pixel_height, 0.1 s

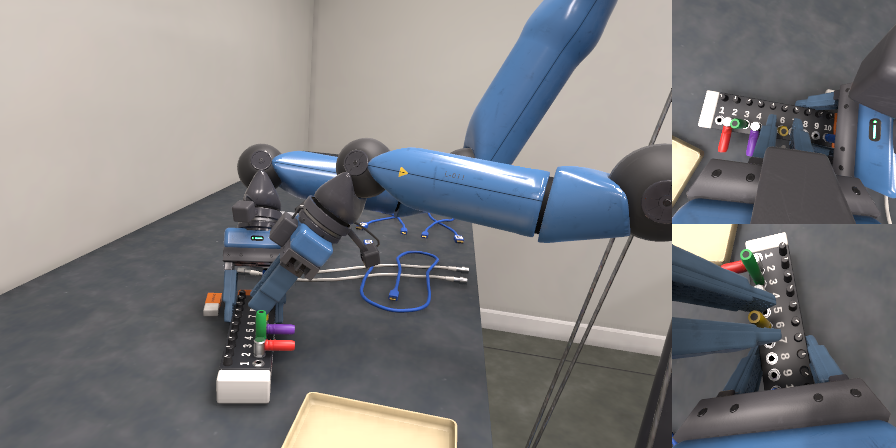R -97 346 651, 4 86 -51, -100 0 -8, 60. L -81 302 617, -56 82 -5, -8 0 100, 23. Camera 375, 2 30 96, 100 -6 0

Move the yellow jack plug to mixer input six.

R255329007499500500488 L259298072500500499500
